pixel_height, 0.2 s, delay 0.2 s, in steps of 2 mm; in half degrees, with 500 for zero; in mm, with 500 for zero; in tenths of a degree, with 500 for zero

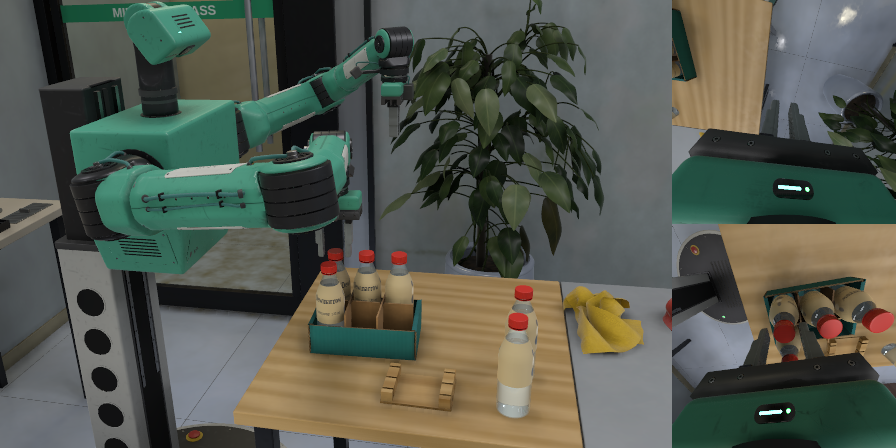R -22 531 1262, 1 100 -1, 99 -1 -17, 44. L 128 373 1622, 0 100 0, 22 0 98, 15. Base. Camera 1493, -1 35 94, 100 4 0

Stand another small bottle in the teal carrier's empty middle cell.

R354244494 L393130560 B500500500
